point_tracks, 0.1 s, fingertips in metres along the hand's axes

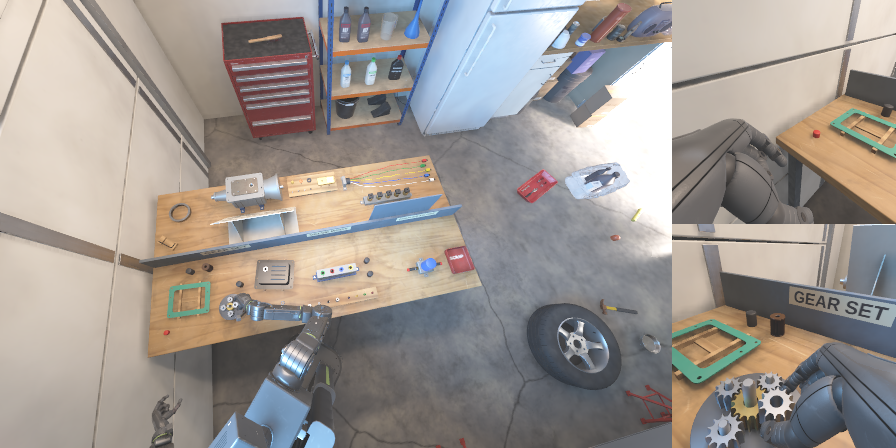R -512 413 1270, -60 52 61, -42 -85 32, 16, tips 12 19 104, 12 57 105, 6 38 53, -9 36 47, -18 35 43. L -675 725 1023, 12 -28 95, 97 24 -5, 30, tips 13 -10 104, 12 -68 106, 6 -36 62, -8 -34 56, -18 -33 50. Base. Camera 1447, 4 -37 -93
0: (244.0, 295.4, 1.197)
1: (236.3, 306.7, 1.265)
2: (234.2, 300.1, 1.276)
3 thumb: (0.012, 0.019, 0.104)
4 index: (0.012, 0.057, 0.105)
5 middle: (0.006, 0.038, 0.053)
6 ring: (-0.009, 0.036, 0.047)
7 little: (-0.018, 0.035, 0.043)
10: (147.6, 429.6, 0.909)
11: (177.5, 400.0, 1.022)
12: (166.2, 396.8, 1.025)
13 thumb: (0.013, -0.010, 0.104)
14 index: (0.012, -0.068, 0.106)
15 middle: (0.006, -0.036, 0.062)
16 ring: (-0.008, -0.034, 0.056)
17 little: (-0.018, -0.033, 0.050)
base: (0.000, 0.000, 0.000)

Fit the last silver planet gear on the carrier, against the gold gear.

0: (244.4, 295.4, 1.204)
1: (236.3, 305.3, 1.273)
2: (235.1, 301.4, 1.280)
3 thumb: (0.014, 0.034, 0.101)
4 index: (0.014, 0.042, 0.101)
10: (147.6, 429.7, 0.909)
11: (177.5, 400.1, 1.022)
12: (166.1, 396.8, 1.025)
16 ring: (-0.008, -0.034, 0.055)
17 little: (-0.017, -0.033, 0.049)
